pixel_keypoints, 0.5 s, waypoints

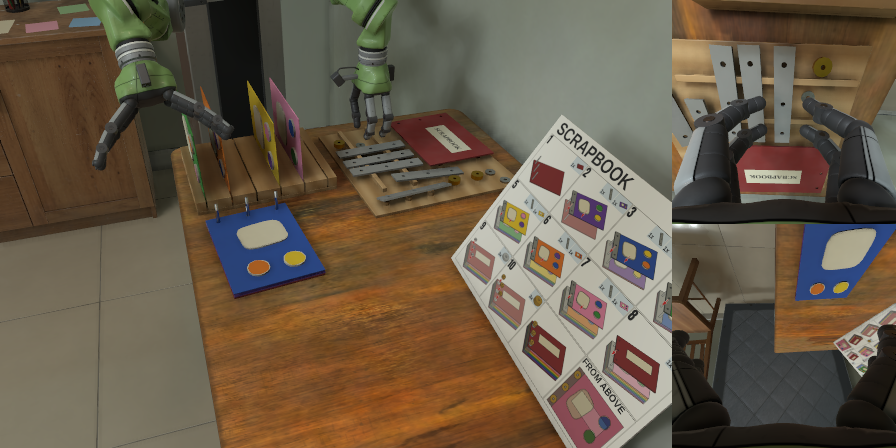R -269 -110 915, 30 95 1, 92 -29 28, 126, tips 18 -101 127, 18 101 129, -18 103 128, -18 -101 129. L 75 -215 1269, 0 81 59, -35 -56 75, 40, tips 18 28 146, 18 -28 146, -18 -28 146, -18 28 147. Base. Camera 654, 0 -81 -59

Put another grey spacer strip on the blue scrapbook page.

R308288499284413497375379497t500500500i500502499m500500500r500499499 L535282503527349505539369501t500500500i500500500m500500500r500500500 B500500500
